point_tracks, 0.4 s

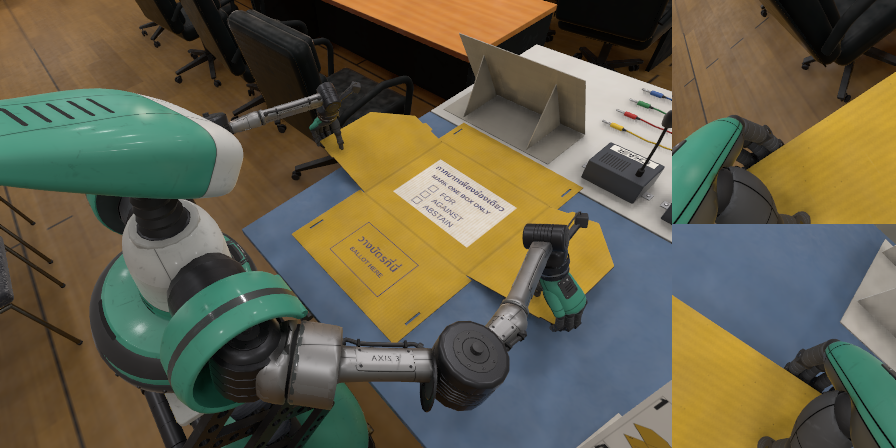R 467 175 884, 3 45 89, 62 69 -37, 51, tips 15 13 125, 21 80 126, 4 78 125, -12 79 122, -28 81 109. L -3 -265 1324, 32 70 64, 54 41 -73, 49, tips 15 -14 125, 21 -78 125, 4 -79 125, -12 -79 122, -27 -82 111. Base. Camera 909, -12 -63 -76
0: (577.3, 286.5, 0.776)
1: (536.5, 291.1, 0.897)
2: (563.1, 316.0, 0.871)
3: (0.015, 0.013, 0.125)
4: (0.021, 0.080, 0.126)
5: (0.004, 0.078, 0.125)
6: (-0.012, 0.079, 0.122)
7: (-0.028, 0.081, 0.109)
10: (321.7, 109.5, 1.248)
11: (339.9, 144.9, 1.299)
12: (328.4, 139.2, 1.350)
13: (0.015, -0.014, 0.125)
14: (0.021, -0.078, 0.125)
15: (0.004, -0.079, 0.125)
16: (-0.012, -0.079, 0.122)
17: (-0.027, -0.082, 0.111)
base: (0.000, 0.000, 0.000)

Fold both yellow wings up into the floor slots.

0: (578.5, 271.7, 0.754)
1: (538.9, 280.8, 0.872)
2: (561.0, 301.2, 0.851)
3: (0.015, 0.019, 0.125)
4: (0.021, 0.071, 0.126)
5: (0.004, 0.070, 0.125)
6: (-0.012, 0.071, 0.122)
7: (-0.028, 0.080, 0.109)
10: (322.6, 100.7, 1.211)
11: (340.3, 137.0, 1.267)
12: (330.0, 132.0, 1.310)
13: (0.015, -0.020, 0.125)
15: (0.004, -0.070, 0.125)
16: (-0.012, -0.071, 0.122)
17: (-0.028, -0.090, 0.109)
